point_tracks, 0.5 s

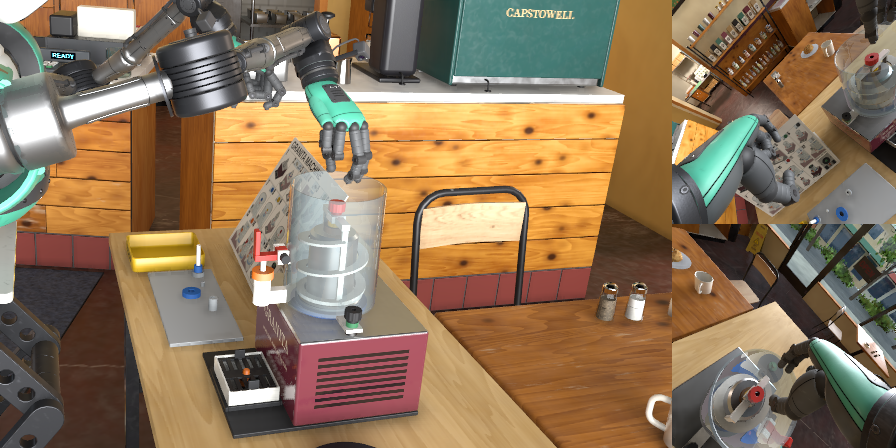R 10 -86 1319, -8 93 35, 58 33 -75, 42, tips 15 18 124, 24 75 125, 6 75 125, -10 40 66, -21 39 59. L -159 -210 1550, -9 93 35, -99 -3 -16, 29, tips 16 -16 107, 16 -78 108, 6 -44 74, -10 -40 66, -22 -39 60. Base. Camera 790, 8 -93 -36
0: (347.6, 93.2, 1.277)
1: (330.0, 163.1, 1.342)
2: (353.2, 174.0, 1.296)
3: (0.015, 0.018, 0.124)
4: (0.024, 0.075, 0.125)
5: (0.006, 0.075, 0.125)
6: (-0.010, 0.040, 0.066)
7: (-0.021, 0.039, 0.059)
10: (252.4, 44.3, 1.507)
11: (235.5, 108.8, 1.546)
12: (262.2, 110.3, 1.554)
13: (0.016, -0.016, 0.107)
14: (0.016, -0.078, 0.108)
15: (0.006, -0.044, 0.074)
16: (-0.010, -0.040, 0.066)
17: (-0.022, -0.039, 0.060)
base: (0.000, 0.000, 0.000)

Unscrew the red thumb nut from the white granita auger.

0: (343.3, 109.2, 1.301)
1: (328.6, 177.0, 1.368)
2: (346.6, 188.6, 1.317)
3: (0.015, 0.018, 0.125)
7: (-0.021, 0.039, 0.058)
10: (252.5, 44.3, 1.507)
11: (235.6, 108.8, 1.545)
12: (262.4, 110.3, 1.553)
15: (0.006, -0.043, 0.074)
16: (-0.010, -0.040, 0.067)
17: (-0.021, -0.039, 0.060)
